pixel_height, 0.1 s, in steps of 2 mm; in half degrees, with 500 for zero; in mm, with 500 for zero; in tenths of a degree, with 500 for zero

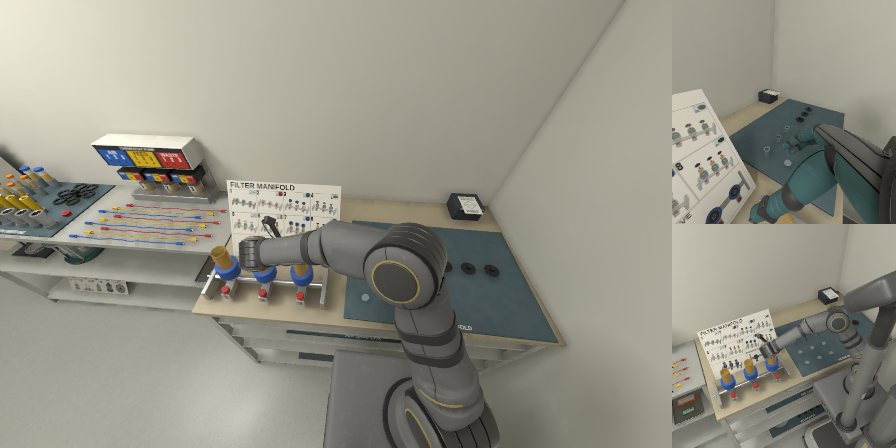R -65 521 405, -2 78 63, 100 1 2, 76, tips 13 -5 104, 18 82 105, 3 85 105. Base. Camera 1550, 0 73 69, 100 0 0

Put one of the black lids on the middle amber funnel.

R329242510498477505477t500513500i500488500m500488500 B500500500
